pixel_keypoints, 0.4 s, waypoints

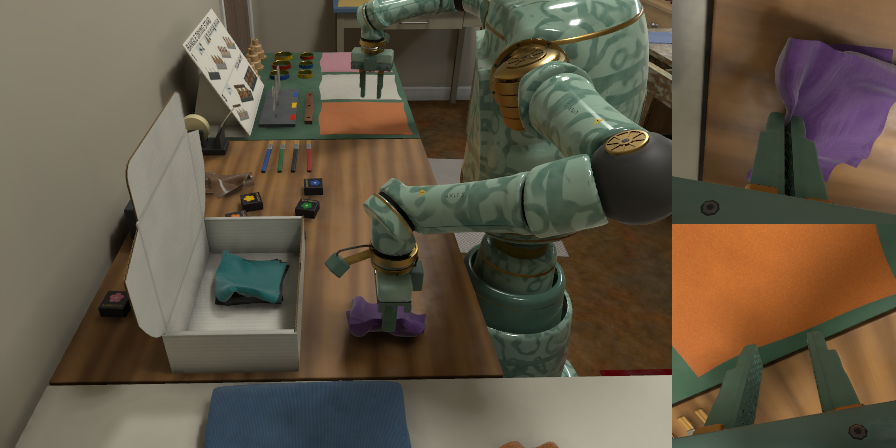R 100 -373 1479, 0 82 58, 98 12 -18, 35. L 83 155 825, 1 82 57, 0 -57 82, 3. Base. Camera 648, 0 -82 -57

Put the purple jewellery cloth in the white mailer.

R535241500 L531413490528508489529518493 B500500500
